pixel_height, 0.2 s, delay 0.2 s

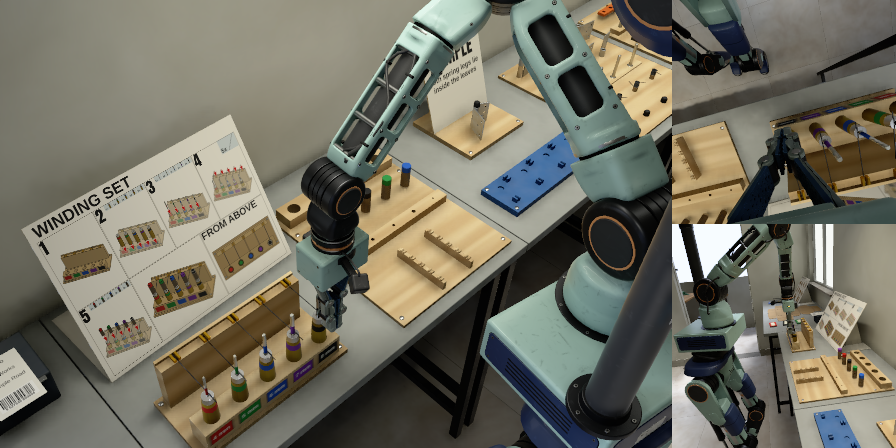R 2 931 736, 0 100 0, -73 0 -68, 0. Base. Camera 1049, 1 70 72, 100 -1 0

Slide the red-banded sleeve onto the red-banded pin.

R331317117500500500536 B500500500
